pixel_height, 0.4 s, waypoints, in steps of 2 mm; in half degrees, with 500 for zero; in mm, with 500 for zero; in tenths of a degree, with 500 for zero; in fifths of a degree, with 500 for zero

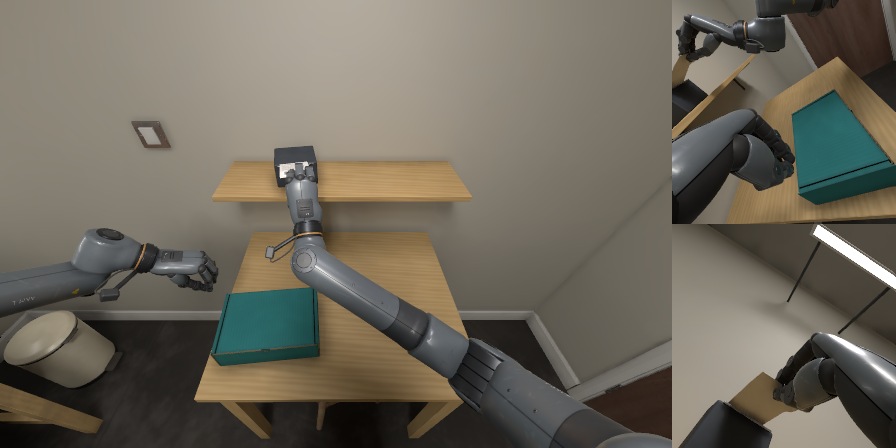R -98 320 531, -15 3 99, 0 -100 3, 0, tips 17 39 124, 24 51 125, 6 52 125, -13 49 121. L -329 545 370, 16 99 6, -93 17 -33, 0, tips 16 -41 122, 24 -52 124, 6 -52 124, -13 -52 121. Base. Head 0 42. Camera 1521, 0 67 74, 100 0 0

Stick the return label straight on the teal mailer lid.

R291195595499499499501t502513496i499492497m500495498r500500500 L205285487499499500500t501497499i500503499m500499500r500500500 B500500500 E499500
